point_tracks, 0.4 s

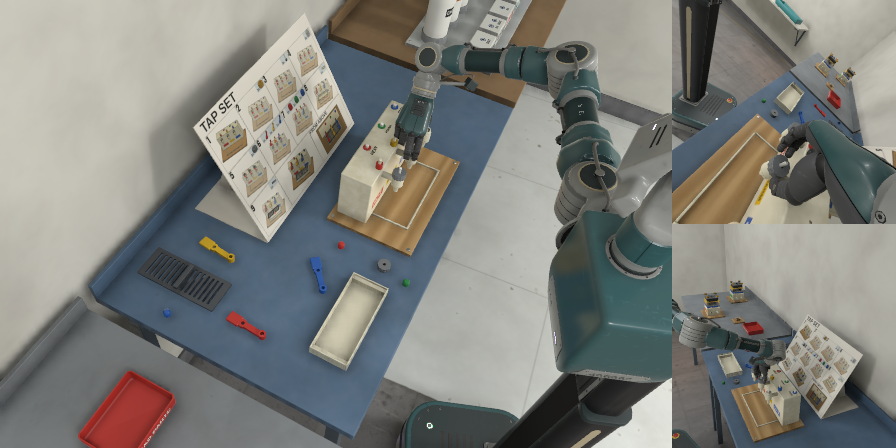R 196 -190 1480, -7 59 80, -33 74 -58, 38, tips 15 20 124, 24 74 125, 6 73 125, -10 40 66, -21 40 58. Base. Camera 2042, 7 -59 -80
0: (422.0, 111.7, 1.383)
1: (415.8, 139.7, 1.496)
2: (410.0, 155.1, 1.463)
3: (0.015, 0.020, 0.124)
4: (0.024, 0.074, 0.125)
5: (0.006, 0.073, 0.125)
6: (-0.010, 0.040, 0.066)
7: (-0.021, 0.040, 0.058)
base: (0.000, 0.000, 0.000)

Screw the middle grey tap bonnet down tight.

0: (421.8, 111.9, 1.384)
1: (407.3, 139.8, 1.495)
2: (418.9, 155.0, 1.466)
3: (0.015, 0.022, 0.124)
4: (0.024, 0.072, 0.125)
5: (0.006, 0.071, 0.125)
6: (-0.010, 0.040, 0.065)
7: (-0.021, 0.039, 0.059)
